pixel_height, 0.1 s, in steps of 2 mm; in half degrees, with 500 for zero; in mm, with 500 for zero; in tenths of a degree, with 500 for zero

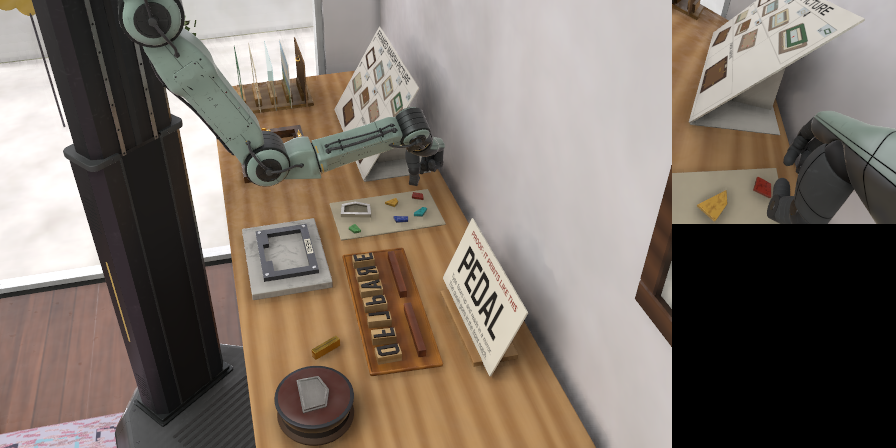R 173 1073 1599, 1 100 2, 42 -3 91, 10, tips 22 36 129, 23 78 131, 8 52 90, -13 48 80. Base. Camera 1979, -3 60 80, 100 4 0

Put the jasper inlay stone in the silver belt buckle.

R419185440498493501500t500500499i500500500m500500500r499500500 B500500500
